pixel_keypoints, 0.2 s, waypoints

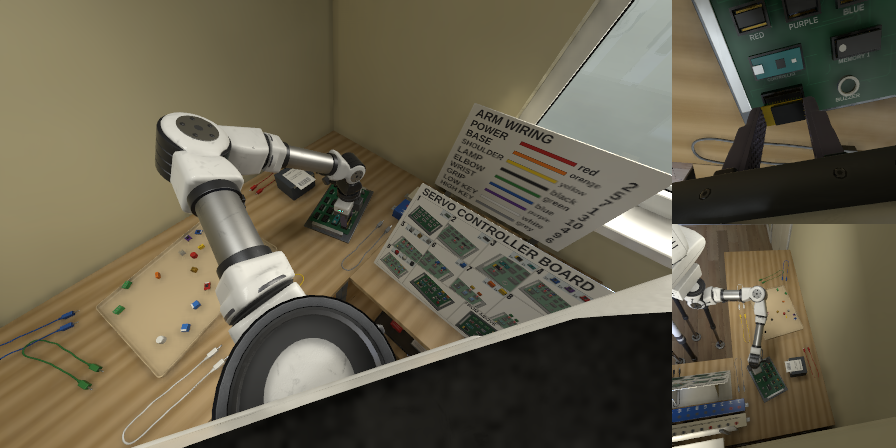R 37 -19 779, 0 58 82, 43 -74 52, 37. Base. Head -15 55. Camera 689, 0 -57 -82

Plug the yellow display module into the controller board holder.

R511456504508494516511489491 B500500500 E501497
